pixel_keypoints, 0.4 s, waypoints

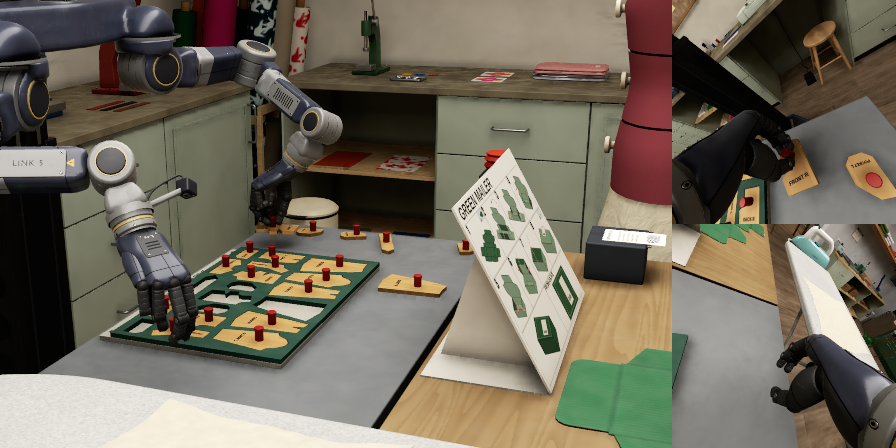R -229 144 1267, 1 96 29, 63 22 -74, 30, tips 15 24 124, 24 69 125, 6 69 125, -10 40 66, -22 39 60. L -137 -12 1970, 1 96 29, 99 3 -15, 7, tips 15 -34 124, 24 -56 126, 6 -55 125, -10 -40 63, -21 -39 57. Base. Camera 612, -1 -96 -29

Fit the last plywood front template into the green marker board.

R330530500326644501345662499t500500500i500500500m500500500r500500500l500500500 L425411454432495459423496452t501496499i499503499m500501499r500500500l500500500
